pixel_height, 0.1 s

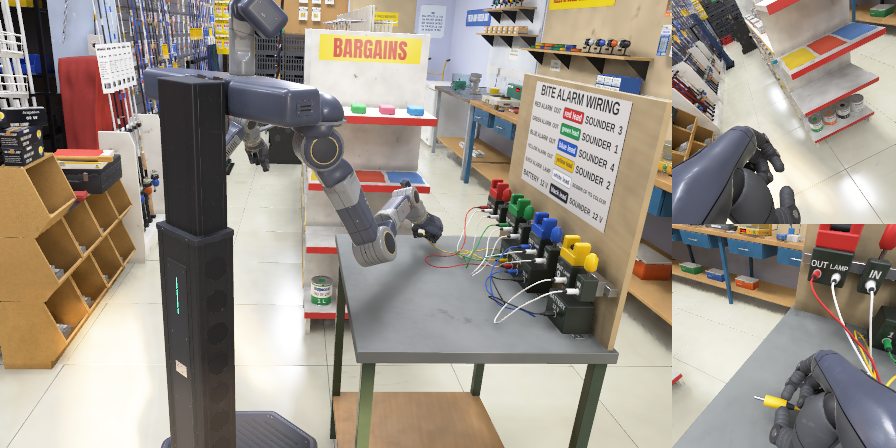R 322 636 1704, -8 87 49, 99 0 16, 1, tips 18 34 106, 19 56 108, 7 44 66, -10 41 59, -22 41 54. L -218 479 1883, 26 97 2, 6 0 -100, 8, tips 17 -30 106, 18 -64 108, 6 -44 74, -10 -40 66, -21 -39 59. Base. Camera 661, 2 33 94, 100 -5 0

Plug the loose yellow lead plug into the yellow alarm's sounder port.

R423236028500500500499t500502499i501497498m500500501r500500500l500500500 L267170182500500500499t500500500i500500500m500500499r500500500l500500500 B500500500
